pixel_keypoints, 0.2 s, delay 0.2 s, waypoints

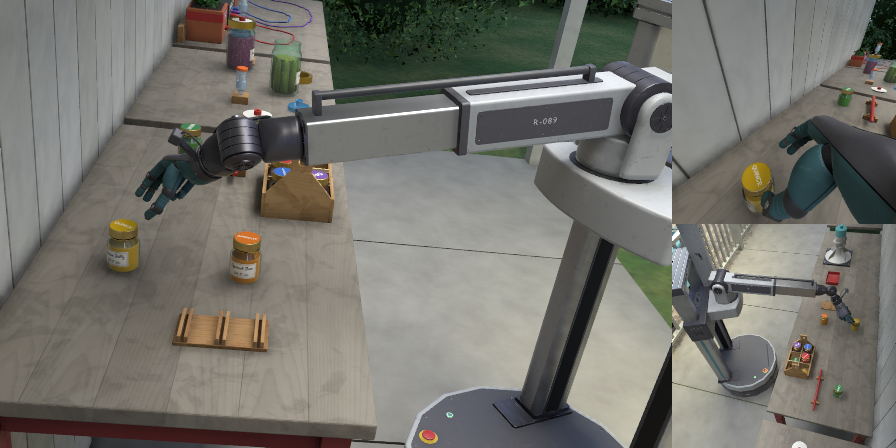R -334 -38 1306, -65 75 15, -34 -46 82, 62, tips 15 9 122, 24 86 123, 6 86 123, -9 31 78, -18 32 70. Base. Camera 1523, 12 -88 -45

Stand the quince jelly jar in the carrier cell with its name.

R348401499309491501304463497t500500500i500500500m500500500r500500499l500501501 B499500500
